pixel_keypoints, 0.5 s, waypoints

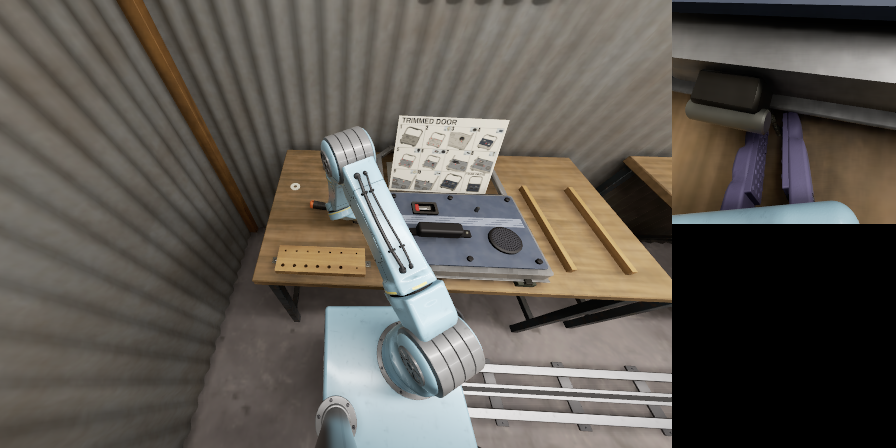R 158 -27 907, 76 15 63, 30 78 -55, 14. Base. Head 0 55. Camera 741, 0 -57 -82

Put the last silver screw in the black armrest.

R517481502537486498538492506
